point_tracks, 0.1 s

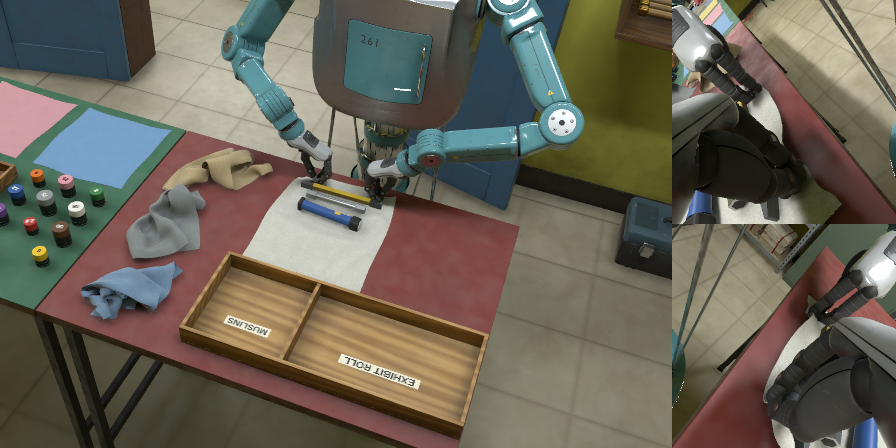R -52 -120 1891, -6 71 71, 93 29 -21, 0, tips 14 45 121, 19 54 124, 3 55 124. L 108 -70 1853, -6 70 71, 94 29 -21, 0, tips 14 -46 124, 22 -50 125, 4 -46 124. Base. Camera 2025, 6 -71 -70
0: (316.4, 137.3, 1.807)
1: (310.5, 173.8, 1.893)
2: (317.9, 176.0, 1.889)
3: (0.014, 0.045, 0.121)
4: (0.019, 0.054, 0.124)
5: (0.003, 0.055, 0.124)
10: (384.4, 157.0, 1.768)
11: (383.0, 195.7, 1.851)
12: (375.3, 193.4, 1.855)
13: (0.014, -0.046, 0.124)
14: (0.022, -0.050, 0.125)
15: (0.004, -0.046, 0.124)
base: (0.000, 0.000, 0.000)

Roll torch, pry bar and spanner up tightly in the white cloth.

0: (316.3, 137.5, 1.808)
1: (310.4, 174.0, 1.894)
2: (317.8, 176.2, 1.890)
3: (0.019, 0.067, 0.110)
4: (0.020, 0.037, 0.116)
5: (0.004, 0.047, 0.120)
10: (384.7, 156.2, 1.767)
11: (383.4, 194.9, 1.850)
12: (375.6, 192.6, 1.854)
13: (0.016, -0.049, 0.121)
14: (0.021, -0.051, 0.124)
15: (0.004, -0.052, 0.124)
